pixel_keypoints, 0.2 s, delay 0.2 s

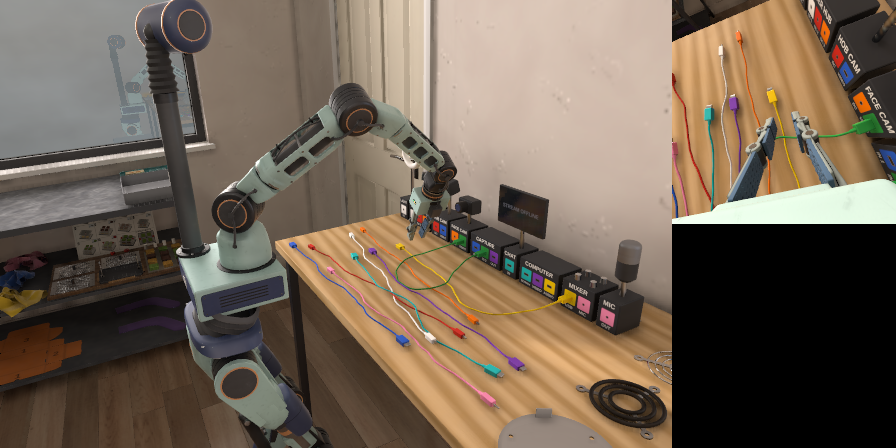R 254 26 1545, -11 64 76, 94 -18 28, 29. Base. Camera 685, -6 -93 -36

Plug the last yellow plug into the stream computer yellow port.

R579475543561515535572510540 B500500500
